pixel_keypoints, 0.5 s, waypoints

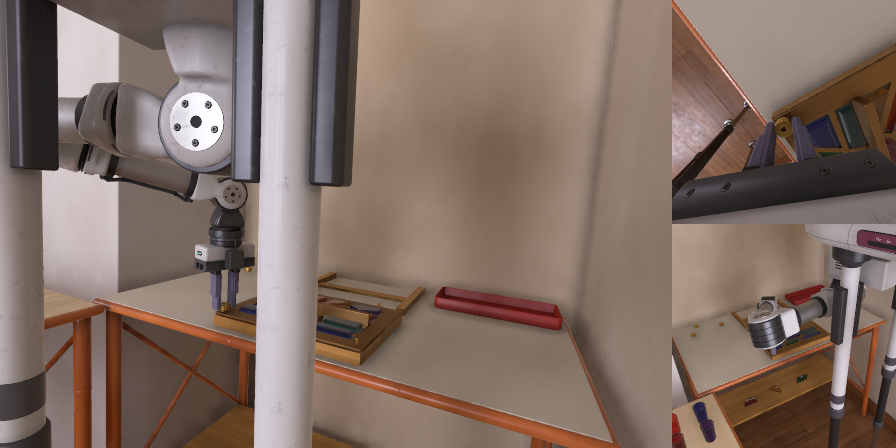R -231 161 773, -6 99 9, 69 -2 72, 23. Base. Camera 297, 6 -99 -10

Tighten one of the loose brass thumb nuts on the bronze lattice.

R390530500384614525392617476 B500500500
